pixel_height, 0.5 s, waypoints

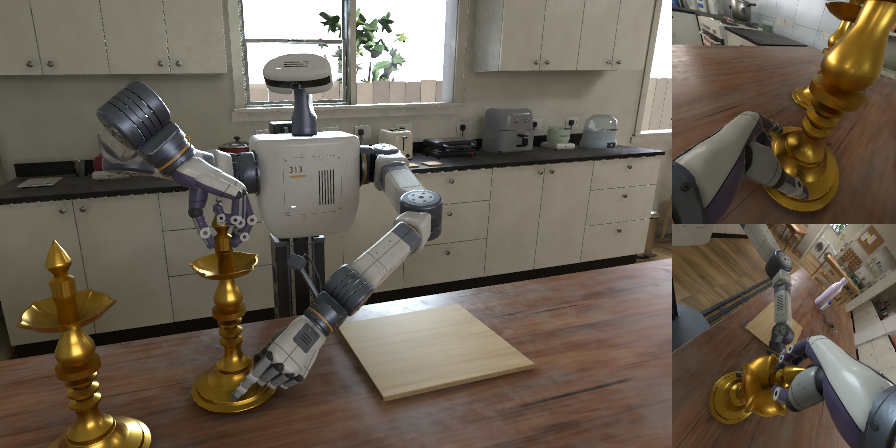R -182 232 705, 1 100 -1, 92 0 39, 20, tips 15 29 124, 24 64 125, 6 63 125, -10 40 64, -22 39 58. L -153 476 700, -72 68 13, 18 0 98, 64, tips 18 6 125, 16 -100 126, 6 -45 64, -10 -43 57, -22 -41 52. Base. Camera 505, 0 29 96, 100 2 0

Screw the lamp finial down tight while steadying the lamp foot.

R222238273501575501484t503525492i498490497m500490496r500500494l501501496 L249377023500500499485t497488502i499511503m500500500r500500500l500501501 B500500500
